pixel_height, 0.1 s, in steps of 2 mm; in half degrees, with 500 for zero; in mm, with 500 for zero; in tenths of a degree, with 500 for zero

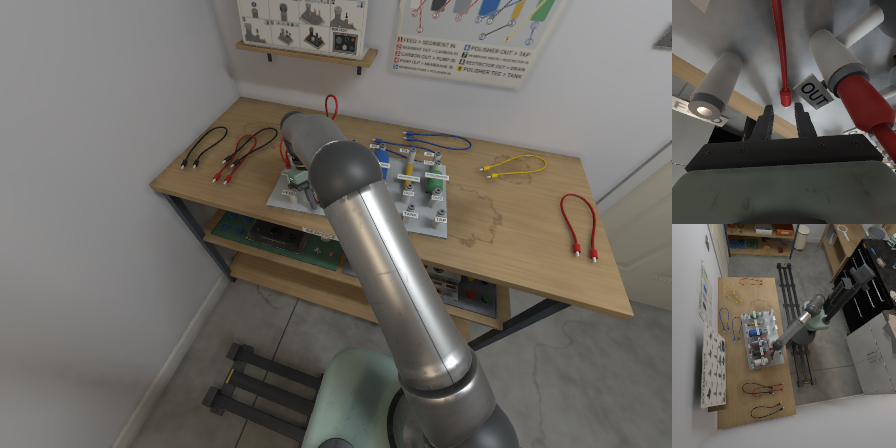R -51 591 518, 22 94 -27, 79 -1 61, 30. Base. Camera 1423, 0 80 59, 100 0 0

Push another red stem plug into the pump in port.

R318201415496502497500 B500500500
